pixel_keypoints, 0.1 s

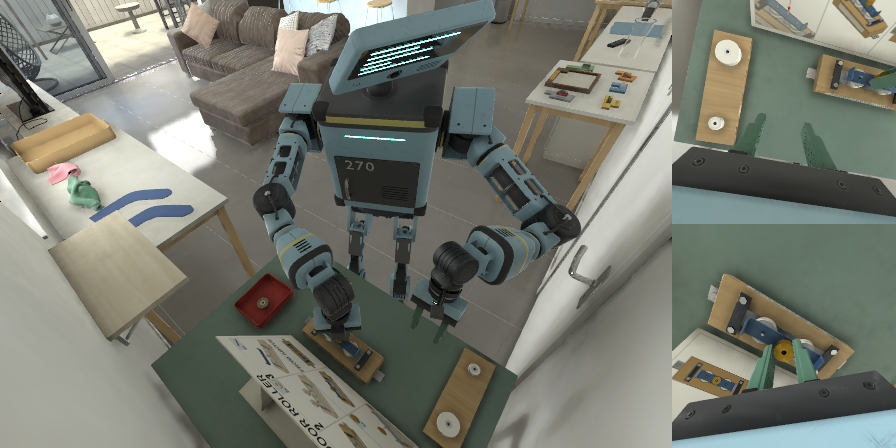R 11 299 836, 7 70 71, 100 -9 -1, 25. L 220 260 765, -16 86 49, -76 -42 49, 50. Base. Camera 877, -9 -69 -72

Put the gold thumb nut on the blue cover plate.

R500633501500664505506667498 L604602500 B500500500
